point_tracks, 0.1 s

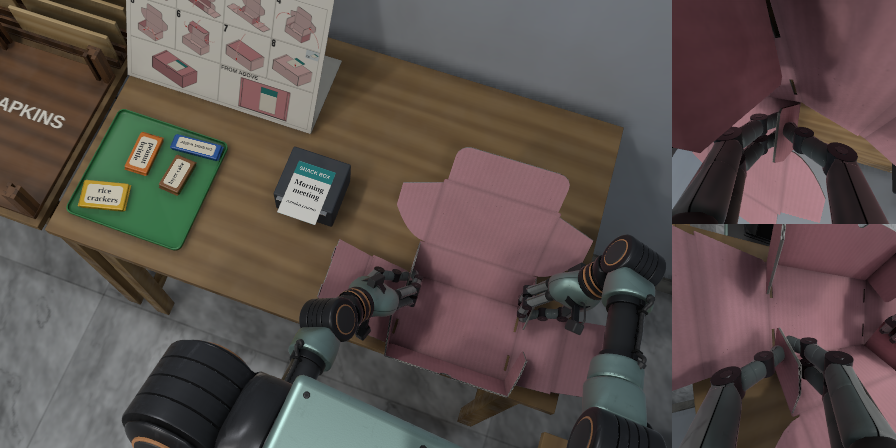R 349 160 1245, -45 42 79, -87 -42 -28, 0, tips 0 -7 144, 12 7 147, -12 6 146. L 131 100 1270, 61 -22 76, -76 -44 48, 0, tips 0 6 144, 12 -7 146, -12 -7 146. Base. Camera 1279, 0 -36 -93
0: (577.7, 288.6, 1.151)
1: (533.4, 313.8, 1.248)
2: (524.6, 309.6, 1.242)
3: (0.000, -0.007, 0.144)
4: (0.012, 0.007, 0.147)
5: (-0.012, 0.006, 0.146)
10: (368.9, 297.1, 1.179)
11: (401.8, 274.9, 1.275)
12: (410.7, 280.1, 1.266)
13: (0.000, 0.006, 0.144)
14: (0.012, -0.007, 0.146)
15: (-0.012, -0.007, 0.146)
base: (0.000, 0.000, 0.000)

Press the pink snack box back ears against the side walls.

0: (576.0, 290.9, 1.151)
1: (531.8, 314.6, 1.249)
2: (522.9, 310.4, 1.244)
3: (0.000, 0.021, 0.126)
4: (0.012, -0.018, 0.133)
5: (-0.012, -0.014, 0.134)
10: (368.5, 298.9, 1.185)
11: (401.2, 277.6, 1.282)
12: (410.0, 282.7, 1.273)
13: (0.000, 0.003, 0.142)
14: (0.012, -0.003, 0.144)
15: (-0.012, -0.003, 0.144)
